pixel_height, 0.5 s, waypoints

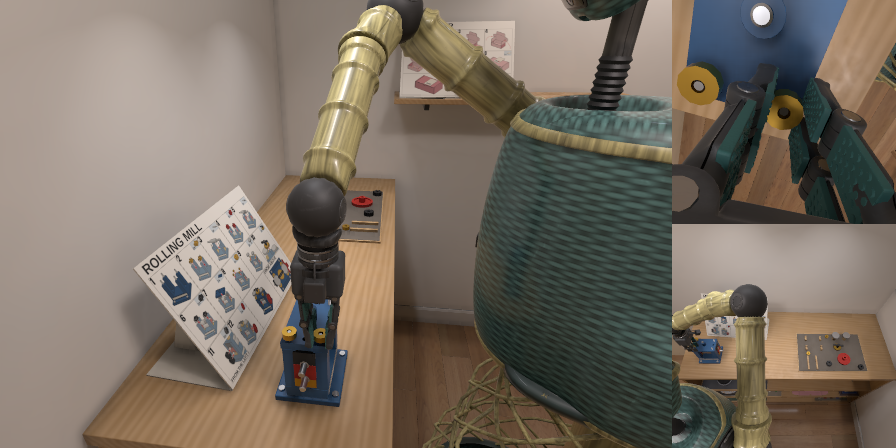R -32 457 520, 0 100 0, 99 0 -11, 21. Base. Camera 624, -1 44 90, 100 1 0

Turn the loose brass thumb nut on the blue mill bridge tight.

R320329169500500500511
